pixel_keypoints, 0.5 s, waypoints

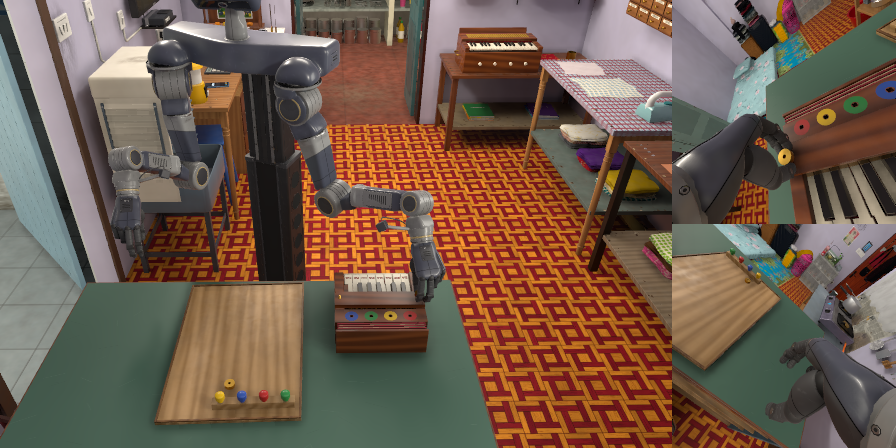R -544 56 1500, 0 83 56, 13 56 -82, 64, tips 15 7 125, 24 86 125, 6 86 125, -10 40 66, -22 39 59. L 218 181 1422, -1 82 57, -23 -56 80, 19, tips 15 -30 124, 24 -64 125, 6 -64 125, -10 -42 56, -22 -42 51. Base. Camera 1890, 0 -83 -56

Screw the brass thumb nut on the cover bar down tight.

R295474500307515502302544498t500500500i500500500m500500500r500500500l500500500 L586548500585598494579604506t499490497i499505499m500507498r500500500l500500500 B500500500
